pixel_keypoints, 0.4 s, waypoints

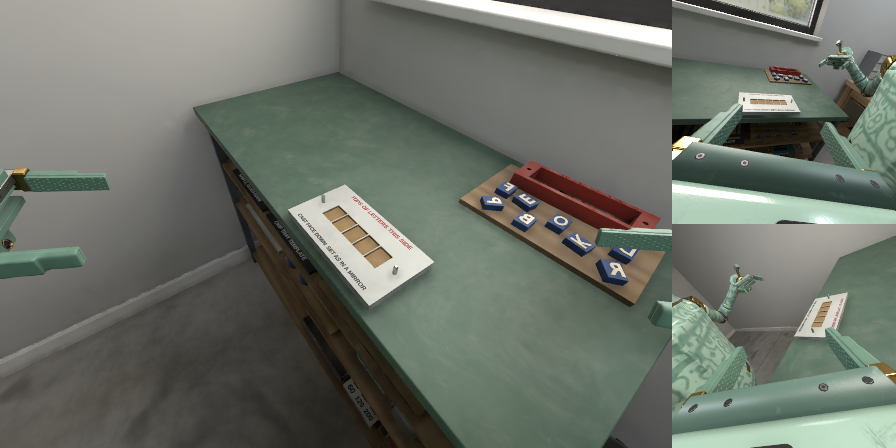R 294 45 280, -93 -6 36, 35 -48 80, 110. L -276 -10 314, 93 -7 36, 30 70 -65, 110. Base. Camera 433, 0 -70 -72

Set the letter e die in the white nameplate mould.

R903571552794591642761513511 L116497506231554506263432505 B500500500
